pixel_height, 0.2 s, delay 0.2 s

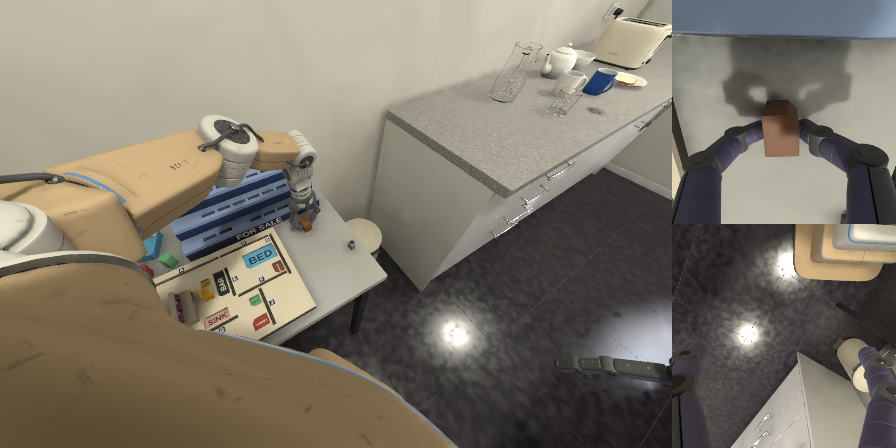R 391 384 11, 0 100 0, -88 0 48, 126, tips 0 -74 146, 0 74 147. L -105 636 503, 0 100 1, 82 0 57, 21, tips 0 17 145, 0 -21 146. Base. Head 29 52. Camera 663, 0 79 62, 100 0 0

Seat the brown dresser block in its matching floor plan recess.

R631395280t500500500i500500500 L304217054500498500485t500473486i500540478 B500500500 E499500
